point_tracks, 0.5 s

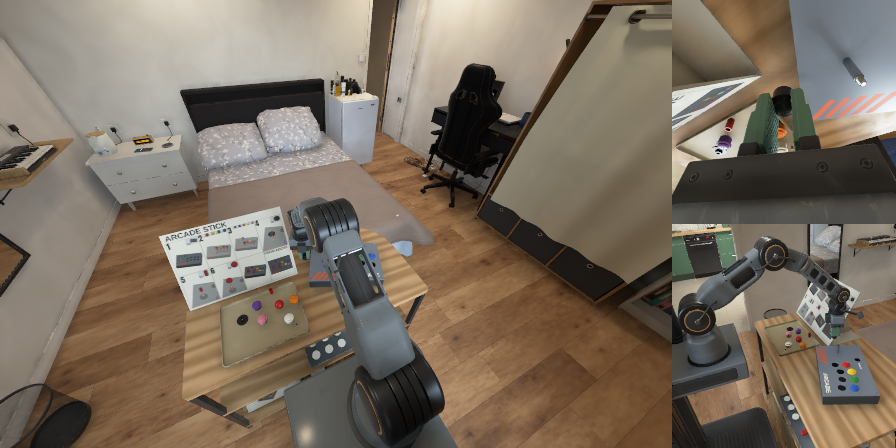R -127 119 908, 0 74 67, 100 -2 2, 17. Base. Camera 817, 0 -74 -67
0: (300.5, 230.9, 0.828)
1: (299.0, 252.4, 0.908)
2: (308.2, 252.2, 0.909)
base: (0.000, 0.000, 0.000)

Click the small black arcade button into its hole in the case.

0: (327.5, 219.9, 0.881)
1: (325.9, 240.9, 0.962)
2: (330.6, 240.8, 0.962)
base: (0.000, 0.000, -0.001)
